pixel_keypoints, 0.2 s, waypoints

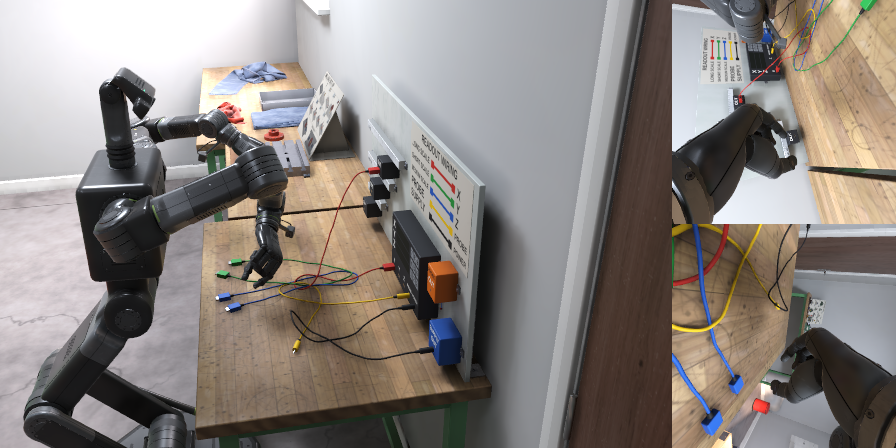R -210 139 1578, -58 80 -17, 64 32 -70, 20, tips 15 22 124, 15 71 125, 6 43 75, -10 40 66, -22 39 60. L -204 -163 1950, 64 46 62, -50 -37 78, 19, tips 15 -23 125, 15 -70 126, 7 -44 74, -10 -40 66, -22 -39 59. Base. Camera 908, -3 -90 -44

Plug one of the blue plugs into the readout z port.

R437531499401579508410591502t500500500i499500500m500500500r500500500l501500500 L405389500431417500436423500t500500500i500500500r500500500l500500500 B500500500
